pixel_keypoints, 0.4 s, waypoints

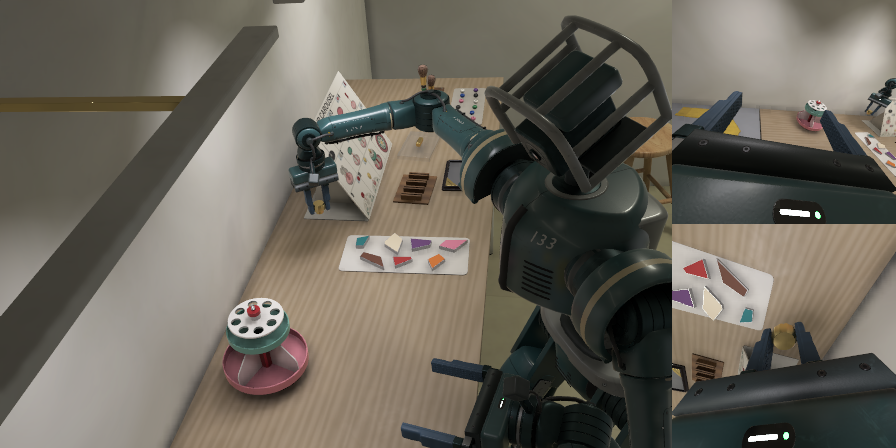R -43 -44 1777, 13 80 58, -94 29 -19, 31. L 124 239 973, -89 -11 45, 43 -57 70, 110. Base. Camera 1171, -12 -80 -59

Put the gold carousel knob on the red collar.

R433439436446498440440505439 L675787500
